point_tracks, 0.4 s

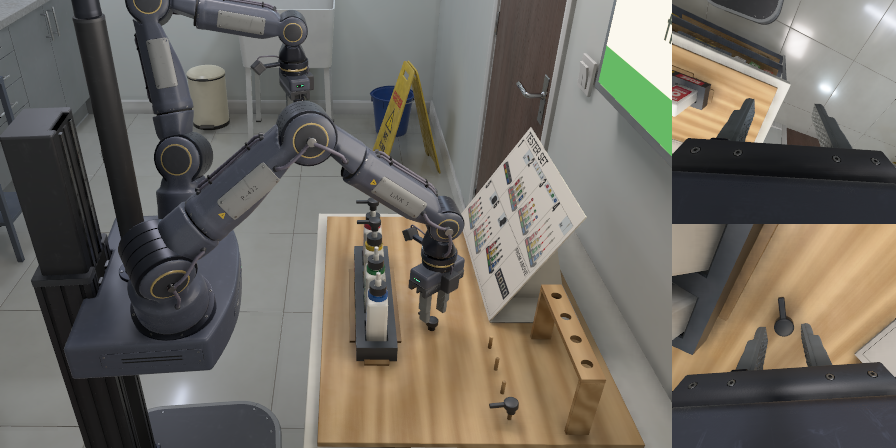R 200 179 1301, 0 85 53, 77 -34 54, 39. L -99 -254 1548, 0 85 53, -31 -51 81, 67. Base. Camera 907, 0 -85 -53
0: (437.1, 262.5, 1.237)
1: (422.1, 315.9, 1.285)
2: (442.0, 304.0, 1.317)
10: (292.8, 71.5, 1.485)
11: (290.0, 112.7, 1.584)
12: (299.3, 126.0, 1.513)
base: (0.000, 0.000, 0.000)

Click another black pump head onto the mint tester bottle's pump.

0: (436.7, 272.7, 1.252)
1: (426.1, 322.4, 1.307)
2: (436.4, 316.2, 1.324)
